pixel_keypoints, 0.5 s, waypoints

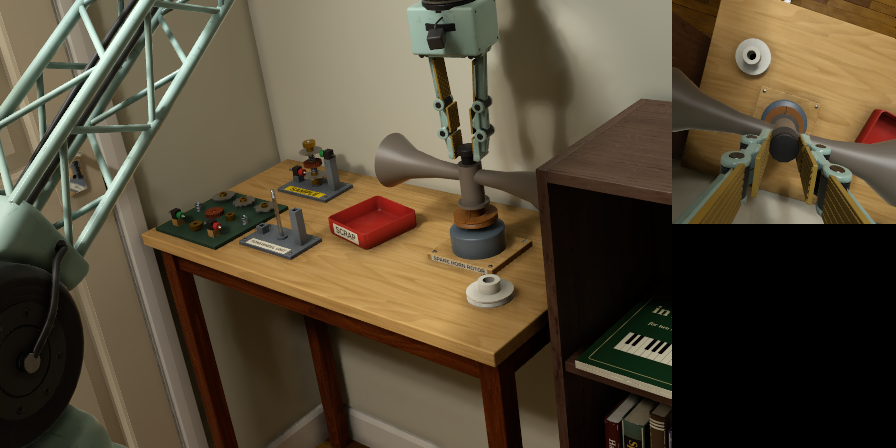R 218 -134 1605, 17 89 42, -81 -12 58, 33. Camera 794, -17 -89 -42

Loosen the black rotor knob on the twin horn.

R622275500642373511617382488
